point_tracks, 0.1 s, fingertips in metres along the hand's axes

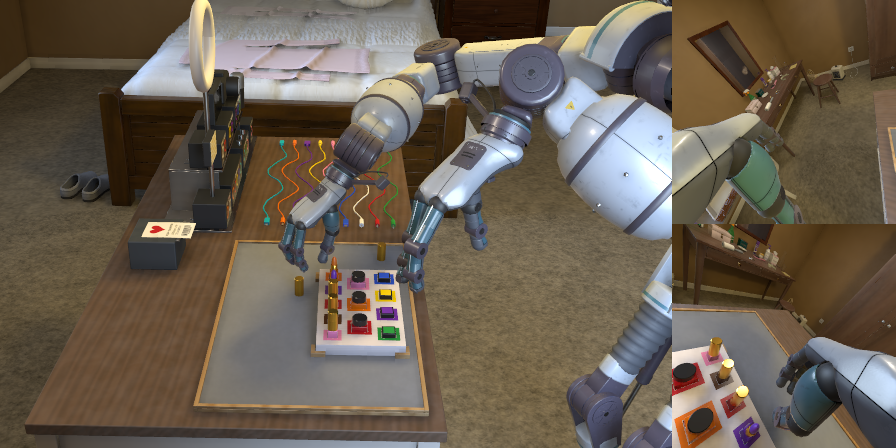R -51 72 1701, -4 89 45, -87 20 -46, 31, tips 21 33 153, 34 84 155, 9 83 154. L 147 42 1077, -1 89 46, 74 -30 60, 119, tips 22 14 152, 30 -130 154, 6 -130 154. Camera 962, 2 -89 -46
0: (312.5, 206.1, 1.647)
1: (321.5, 254.5, 1.713)
2: (300.5, 259.7, 1.690)
3 thumb: (0.021, 0.033, 0.153)
4 index: (0.034, 0.084, 0.155)
5 middle: (0.009, 0.083, 0.154)
10: (451.6, 172.5, 1.022)
11: (477.4, 238.6, 1.119)
12: (408.8, 272.1, 1.035)
13 thumb: (0.022, 0.014, 0.152)
14 index: (0.030, -0.130, 0.154)
15 middle: (0.006, -0.130, 0.154)

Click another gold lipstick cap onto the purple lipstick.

0: (301.7, 206.6, 1.669)
1: (311.8, 254.2, 1.735)
2: (290.7, 259.5, 1.712)
5 middle: (0.009, 0.084, 0.154)
10: (451.2, 173.0, 1.022)
11: (477.1, 239.0, 1.119)
12: (408.4, 272.5, 1.035)
